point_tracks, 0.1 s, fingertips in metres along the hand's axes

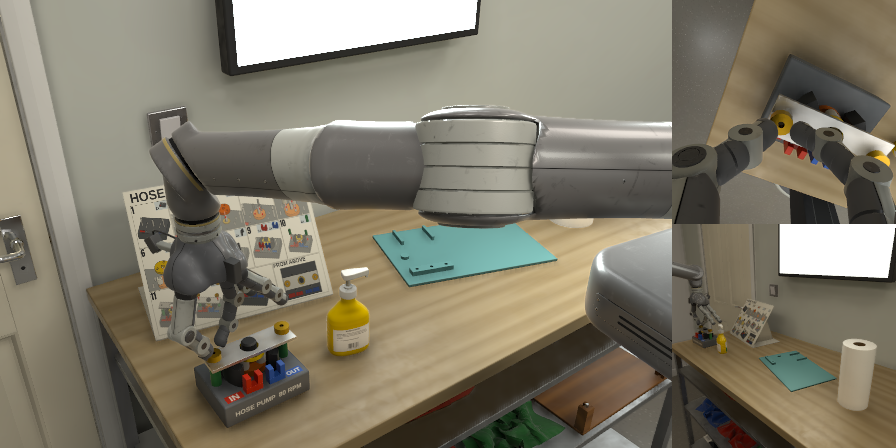R -181 169 941, 1 89 46, 56 -39 73, 10, tips 0 -18 176, 30 122 160, 0 16 178, -30 125 157. Base. Camera 1535, -1 -89 -46
0: (202.9, 268.0, 0.886)
1: (204.5, 343.3, 0.930)
2: (218.8, 332.6, 0.952)
3 thumb: (0.000, -0.018, 0.176)
4 index: (0.030, 0.122, 0.160)
5 middle: (0.000, 0.016, 0.178)
6 ring: (-0.030, 0.125, 0.157)
base: (0.000, 0.000, 0.000)

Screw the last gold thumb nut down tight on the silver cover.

0: (202.0, 268.1, 0.886)
1: (207.5, 344.3, 0.928)
2: (214.2, 331.8, 0.954)
4 index: (0.030, 0.125, 0.157)
6 ring: (-0.030, 0.124, 0.157)
